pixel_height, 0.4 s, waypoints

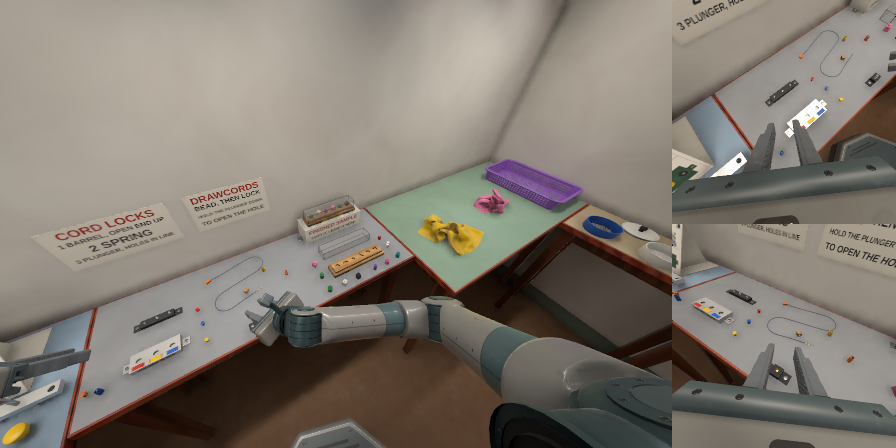R -242 646 331, -68 57 45, 55 0 83, 36. L -604 575 178, 10 84 53, 99 -8 -6, 32. Base. Camera 730, 0 67 74, 100 0 0

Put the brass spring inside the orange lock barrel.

R255308084500500499500 L059380095489491509500 B500501500
